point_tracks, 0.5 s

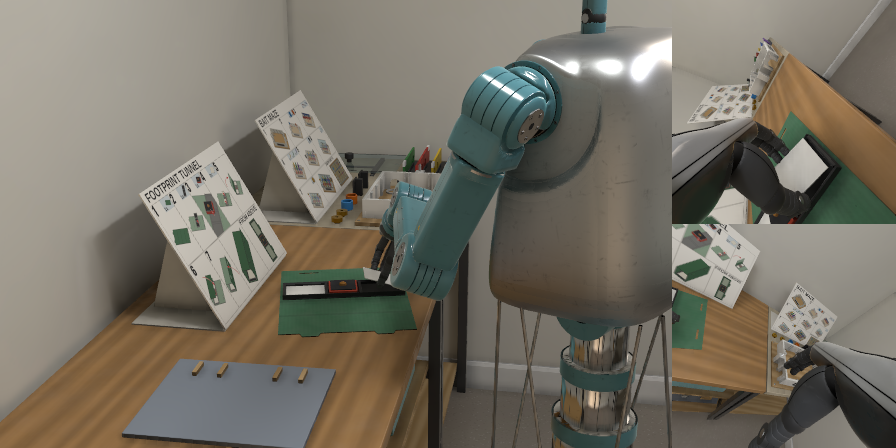R 345 -170 2010, 3 95 32, -72 -20 66, 96, tips 15 -12 123, 21 106 124, 4 106 125. L 92 102 1891, -33 89 32, -1 34 -94, 56, tips 15 -8 125, 21 -79 126, 4 -78 126. Base. Camera 733, -3 -95 -32
0: (493.9, 90.8, 1.972)
1: (514.9, 149.2, 1.972)
2: (470.6, 141.6, 2.048)
3: (0.015, -0.012, 0.123)
4: (0.021, 0.106, 0.124)
5: (0.004, 0.106, 0.125)
10: (400.1, 220.7, 1.853)
11: (380.3, 279.7, 1.855)
12: (379.0, 265.5, 1.927)
13: (0.015, -0.008, 0.125)
14: (0.021, -0.079, 0.126)
15: (0.004, -0.078, 0.126)
base: (0.000, 0.000, 0.000)

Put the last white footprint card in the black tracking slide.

0: (494.0, 90.8, 1.972)
1: (515.0, 149.1, 1.972)
2: (470.7, 141.5, 2.048)
10: (400.2, 225.2, 1.855)
11: (380.4, 283.9, 1.859)
12: (379.1, 269.9, 1.929)
